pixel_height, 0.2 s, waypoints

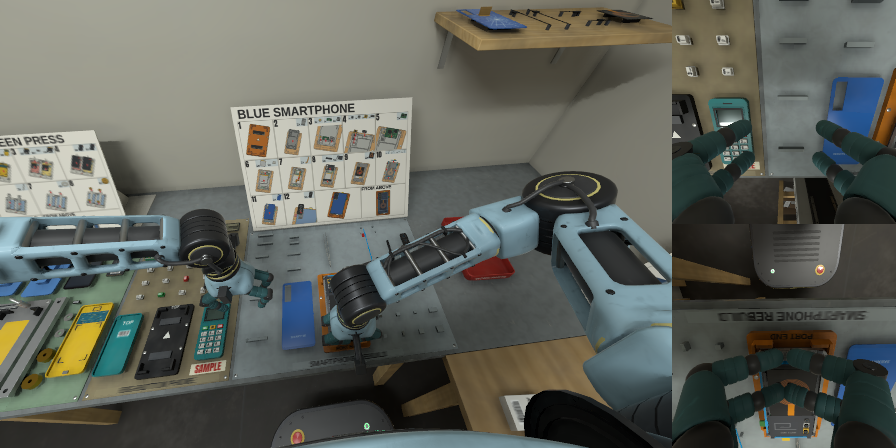R 31 570 170, 0 100 6, -99 1 -12, 2, tips 19 -8 110, 19 10 110, -19 7 108, -19 -6 108. L -197 525 226, 0 100 0, 99 0 12, 60, tips 19 38 120, 19 -38 120, -19 -38 120, -19 38 120. Base. Head -8 50. Camera 600, 0 77 64, 100 0 0

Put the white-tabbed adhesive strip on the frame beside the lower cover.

R349333025500500500498t500502499i500496497m500499500r500501499 L244298075500500500499t500500500i500500500m500500500r500500500 B500500500
